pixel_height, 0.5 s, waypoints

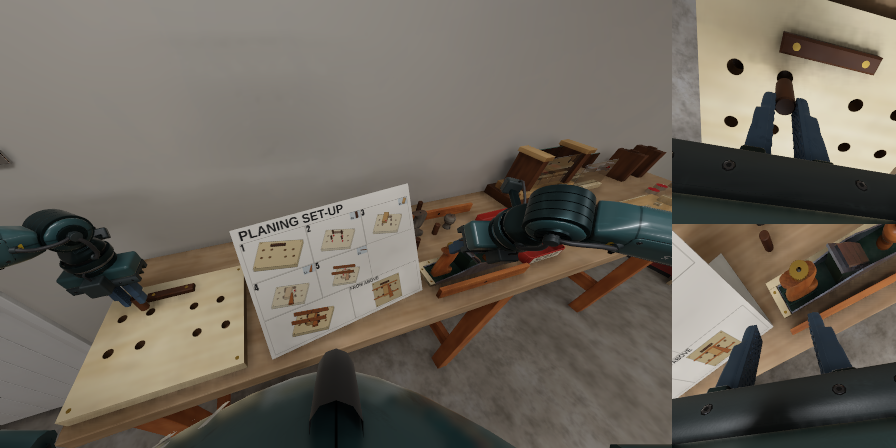R 283 359 330, 0 86 51, 100 0 0, 45. L -454 458 268, -1 100 -1, 95 1 30, 17. Base. Head 0 41. Camera 556, 0 66 75, 100 0 0

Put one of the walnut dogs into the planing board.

R466248197 L136300089500501499483 B501500500
